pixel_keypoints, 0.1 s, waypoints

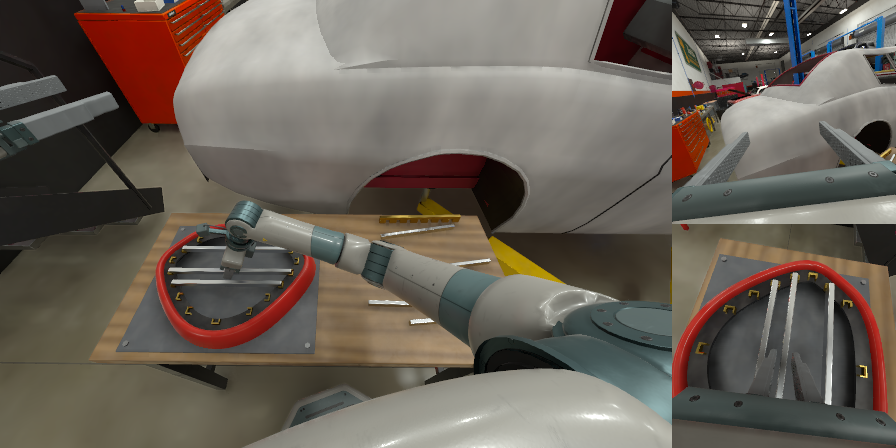R -320 138 757, -44 57 70, 0 -77 63, 28. L -430 -218 420, 43 -65 63, 90 34 -26, 128. Base. Camera 732, 0 -63 -77

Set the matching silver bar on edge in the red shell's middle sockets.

R400537499390579496395554503 L152346502273318500217291501 B500500500
